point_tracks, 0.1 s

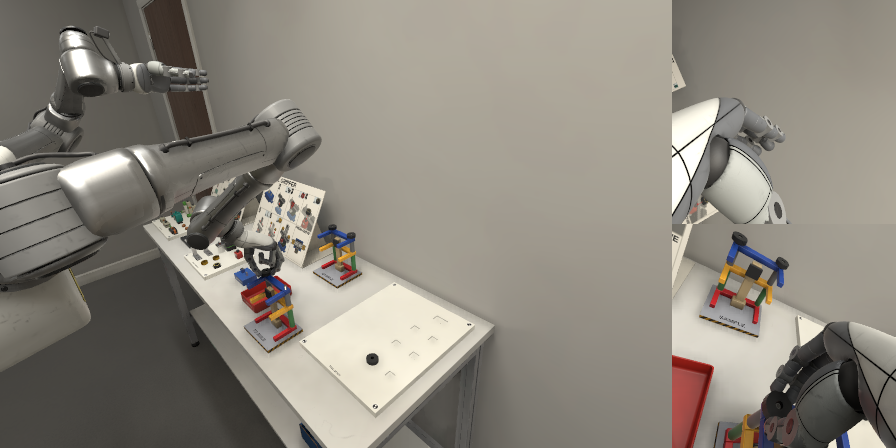R -202 133 989, 8 90 42, 95 -20 25, 21, tips 15 31 134, 26 70 135, 7 68 135, -11 46 61. L -355 -380 873, 99 -3 11, 11 30 -95, 104, tips 9 10 133, 25 -112 135, 7 -113 135, -11 -113 131. Base. Camera 684, -9 -90 -42
0: (257.6, 232.2, 0.938)
1: (257.5, 271.1, 0.983)
2: (271.9, 267.7, 0.994)
3: (0.015, 0.031, 0.134)
4: (0.026, 0.070, 0.135)
5: (0.007, 0.068, 0.135)
6: (-0.011, 0.046, 0.061)
10: (145.3, 72.4, 0.860)
11: (187.9, 70.0, 0.814)
12: (201.3, 75.6, 0.932)
13: (0.009, 0.010, 0.133)
14: (0.025, -0.112, 0.135)
15: (0.007, -0.113, 0.135)
16: (-0.011, -0.113, 0.131)
base: (0.000, 0.000, 0.000)

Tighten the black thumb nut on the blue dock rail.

0: (256.6, 231.6, 0.941)
1: (260.1, 269.1, 0.992)
2: (269.0, 268.6, 0.990)
3: (0.014, 0.043, 0.131)
4: (0.024, 0.065, 0.134)
5: (0.007, 0.066, 0.135)
6: (-0.011, 0.047, 0.061)
10: (145.6, 72.6, 0.861)
11: (188.1, 70.2, 0.815)
12: (201.6, 75.8, 0.932)
